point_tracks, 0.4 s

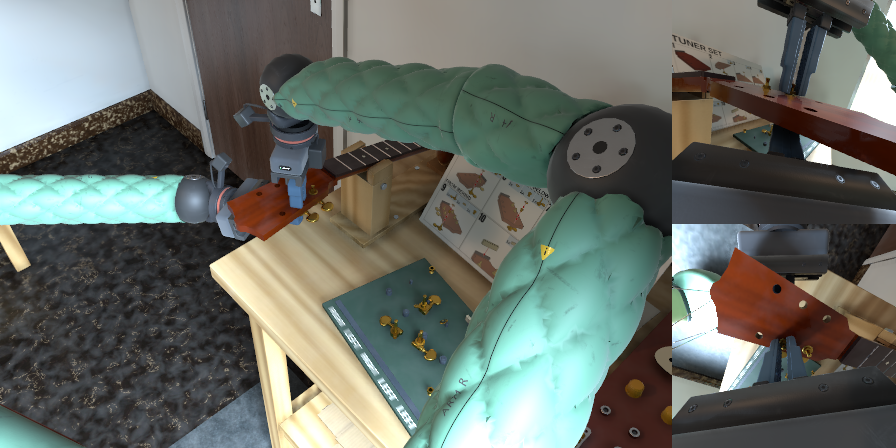R -62 -44 1023, 0 70 71, 21 -69 69, 9. L -71 -12 1063, 90 16 -41, -41 65 -64, 0. Base. Camera 1719, -1 -70 -71
0: (293.5, 136.2, 0.938)
1: (294.6, 201.6, 1.013)
2: (299.1, 189.7, 1.033)
10: (233.7, 205.1, 1.111)
11: (290.4, 219.5, 1.056)
12: (295.8, 211.9, 1.069)
base: (0.000, 0.000, 0.000)

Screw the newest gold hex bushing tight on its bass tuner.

0: (293.3, 135.8, 0.937)
1: (294.1, 199.1, 1.015)
2: (300.1, 191.5, 1.028)
10: (233.7, 204.6, 1.110)
11: (290.3, 218.3, 1.054)
12: (295.6, 210.6, 1.067)
